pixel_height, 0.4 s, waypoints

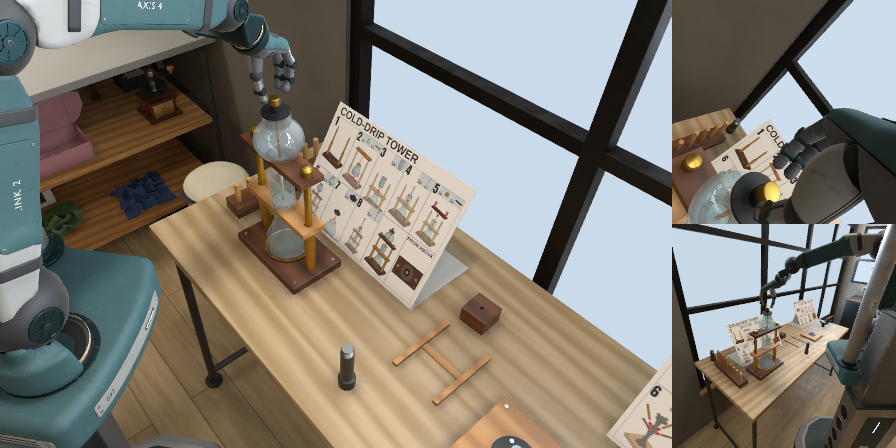R -118 551 923, 1 100 1, 53 -2 85, 36, tips 15 21 125, 21 73 126, 4 72 125. Base. Camera 993, 0 70 72, 100 0 0

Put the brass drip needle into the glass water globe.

R259080477500500501501t500500500i500500500m500500500 B500500500
